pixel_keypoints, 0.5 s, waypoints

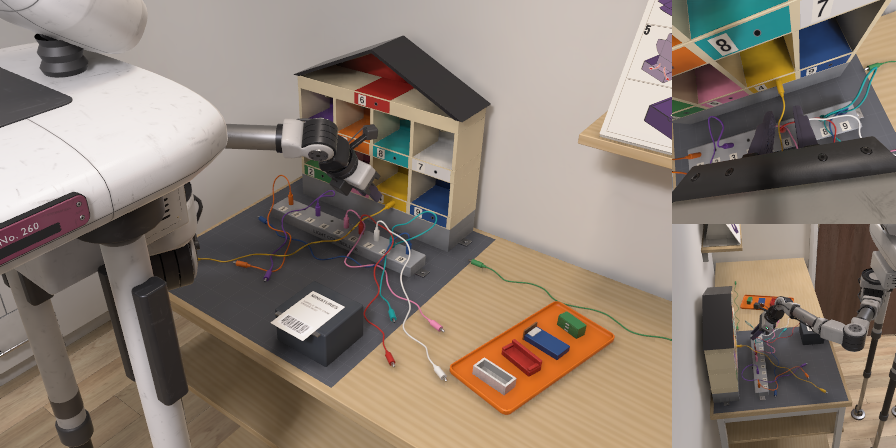R 72 -66 1469, 46 41 79, 71 37 -60, 26. Base. Camera 865, -2 -85 -53

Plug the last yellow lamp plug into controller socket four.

R457398477474454470485468466 B500500500
